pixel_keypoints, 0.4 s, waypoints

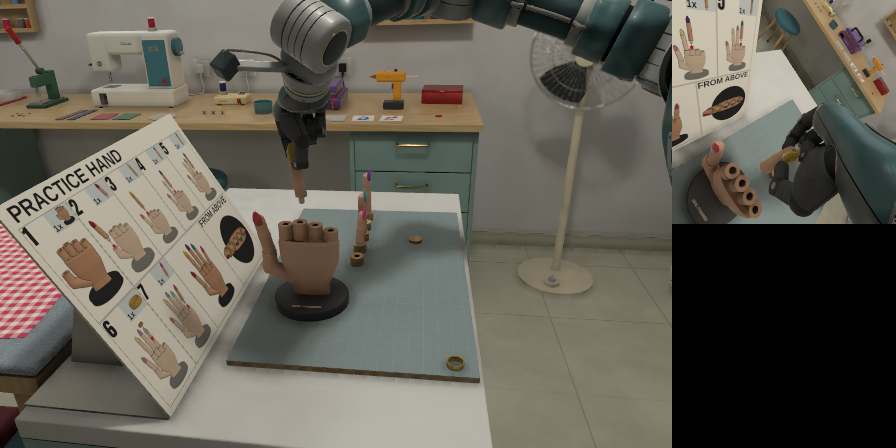R -57 -81 790, 9 90 43, -29 -39 87, 4, tips 18 33 107, 18 59 108, 6 45 63, -10 43 56, -22 41 51. Base. Camera 1290, -3 -91 -42

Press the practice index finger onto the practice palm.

R431287471441418472445412468t502518489i505480485m500500500r499500500l501499501
